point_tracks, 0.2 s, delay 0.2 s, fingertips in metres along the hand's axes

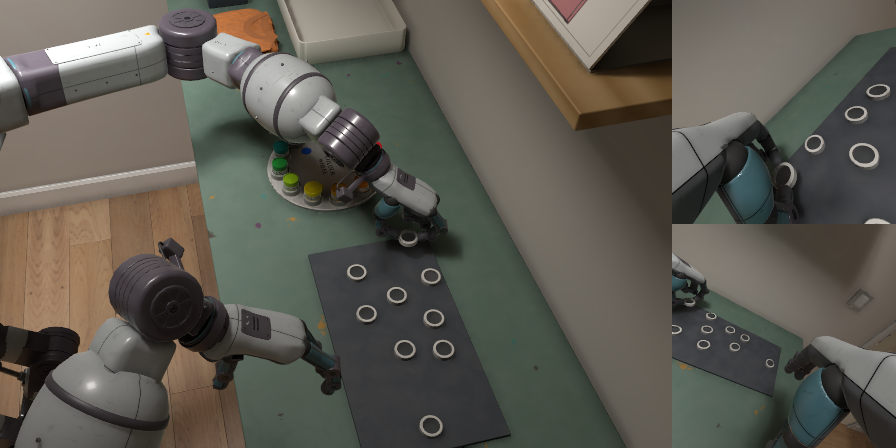R -84 207 971, 0 67 74, 100 -4 4, 119, tips 21 -14 152, 30 130 154, 6 130 155. L 139 26 1379, 2 67 74, -99 -6 8, 16, tips 24 -33 133, 26 -83 135, 9 -55 79. Base. Camera 1088, 0 -67 -74
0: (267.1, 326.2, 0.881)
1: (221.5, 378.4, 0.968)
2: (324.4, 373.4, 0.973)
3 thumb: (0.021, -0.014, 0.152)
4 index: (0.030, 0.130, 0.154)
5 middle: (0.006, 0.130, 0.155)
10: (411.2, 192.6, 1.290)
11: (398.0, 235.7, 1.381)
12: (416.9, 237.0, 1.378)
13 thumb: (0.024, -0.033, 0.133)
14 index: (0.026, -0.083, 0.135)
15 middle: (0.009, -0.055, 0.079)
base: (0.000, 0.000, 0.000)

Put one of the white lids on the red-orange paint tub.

0: (267.2, 325.9, 0.882)
1: (221.5, 378.2, 0.968)
2: (324.5, 373.2, 0.974)
10: (398.4, 156.0, 1.325)
11: (389.9, 200.6, 1.416)
12: (401.0, 201.1, 1.414)
13 thumb: (0.025, -0.037, 0.131)
14 index: (0.026, -0.077, 0.133)
15 middle: (0.009, -0.056, 0.078)
